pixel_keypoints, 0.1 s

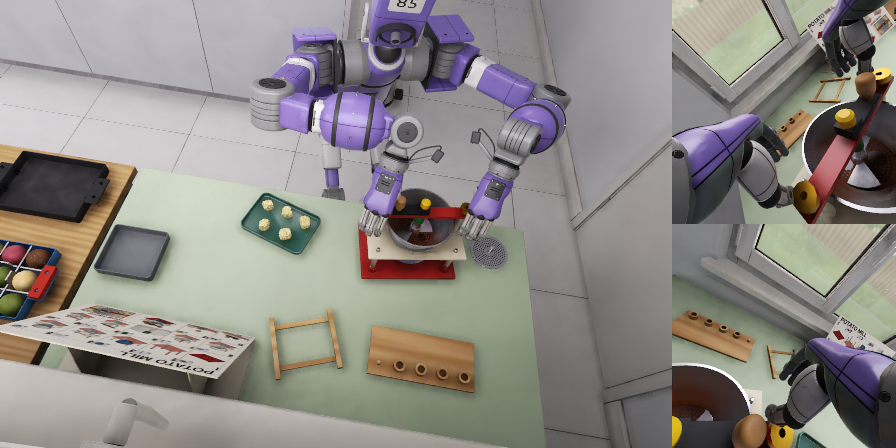R 102 -7 967, -7 53 85, -40 76 -51, 41, tips 21 22 124, 21 77 126, 4 78 125, -13 78 122. L 312 -4 984, -8 53 84, 40 -76 51, 42, tips 10 -20 124, 21 -78 126, 4 -77 125, -13 -78 122. Base. Camera 1034, 7 -53 -85

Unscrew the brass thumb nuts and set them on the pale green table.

R553443508549473509538506505t496489501i500500500m500500500r500500500 L649446507634474509626507505t503509501i500501500m500501500r500500500
